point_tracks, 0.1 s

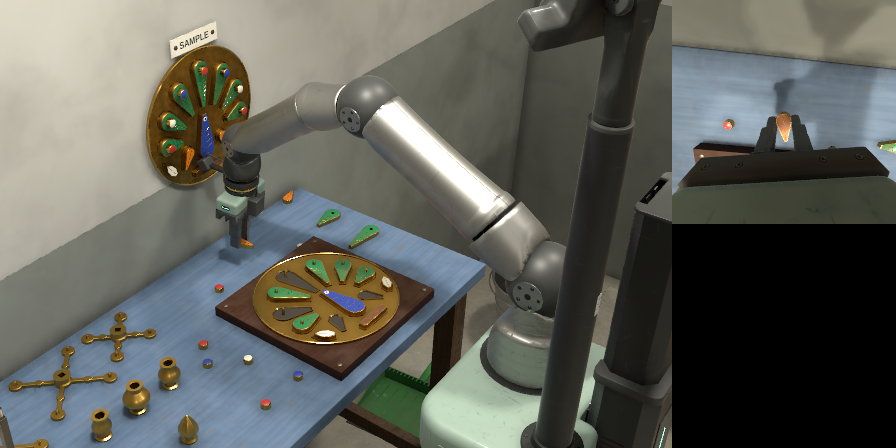R -194 28 1887, -8 81 58, 45 -50 74, 21. Camera 1124, 0 -83 -55
0: (240.1, 187.5, 1.817)
1: (233.5, 241.9, 1.872)
2: (244.2, 231.6, 1.902)

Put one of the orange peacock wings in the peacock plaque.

0: (262.0, 187.4, 1.788)
1: (257.4, 240.3, 1.849)
2: (262.2, 235.0, 1.865)
